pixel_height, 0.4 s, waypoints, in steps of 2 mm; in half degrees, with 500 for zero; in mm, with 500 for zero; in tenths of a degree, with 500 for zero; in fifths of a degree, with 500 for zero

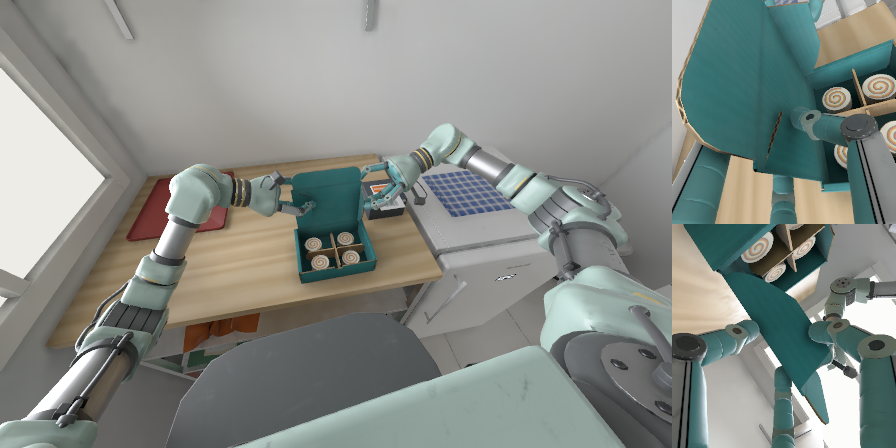R 74 390 439, -83 46 -31, -28 -83 -49, 51, tips 0 -33 147, 28 17 146, -29 16 147. L -68 385 422, 81 46 36, 40 1 -92, 6, tips 0 14 144, 8 -4 144, -8 -6 143. Base. Head -15 48. Camera 1399, 0 75 67, 100 0 0

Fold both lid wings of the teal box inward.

R361195508515512505495t500508500i500499500m501501500 L308200507500500500496t500480488i493514492m506518491 B500500500
